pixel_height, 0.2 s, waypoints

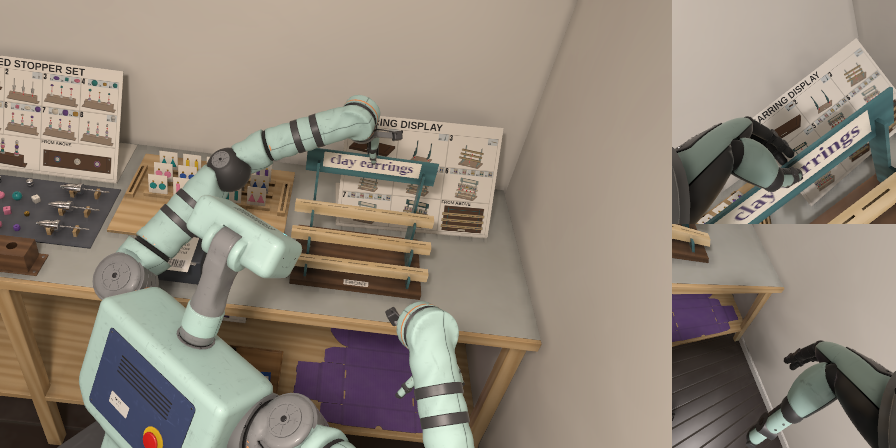R 257 894 614, -25 96 -9, 91 26 32, 81, tips 13 -10 103, 18 89 104, 3 90 105. L 181 807 1190, 24 97 6, -6 7 -100, 15, tips 13 -26 105, 18 -53 106, 3 -53 106. Base. Camera 1089, 7 65 76, 99 -11 0

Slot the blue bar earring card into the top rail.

R424391195500500500500 L371144308500498499499t500500500i500500500m500500500 B500500500
